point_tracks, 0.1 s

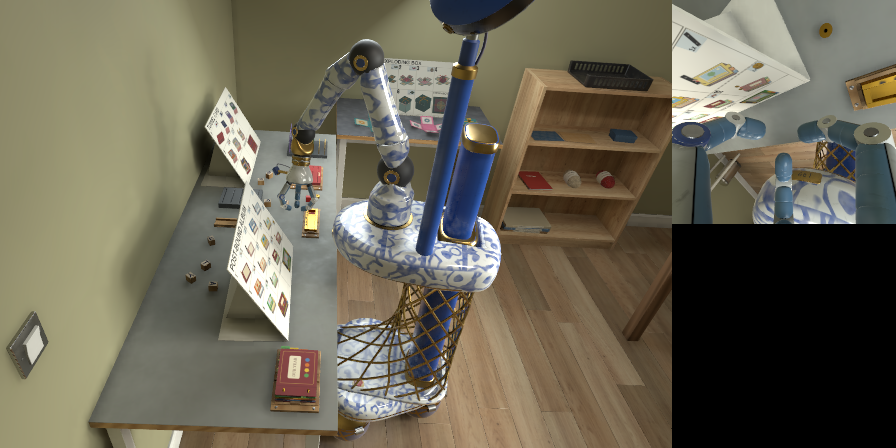R -129 -48 1578, -11 96 26, 82 -6 57, 34, tips 0 -28 134, 20 12 133, -21 11 132. Base. Camera 1060, 7 -81 -59
0: (299.0, 172.6, 1.547)
1: (288.5, 208.9, 1.562)
2: (302.8, 208.2, 1.594)
3: (0.000, -0.028, 0.134)
4: (0.020, 0.012, 0.133)
5: (-0.021, 0.011, 0.132)
base: (0.000, 0.000, 0.000)

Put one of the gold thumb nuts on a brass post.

0: (295.9, 173.6, 1.582)
1: (286.2, 208.2, 1.614)
2: (300.5, 207.0, 1.639)
3: (0.000, -0.024, 0.133)
5: (-0.021, 0.012, 0.133)
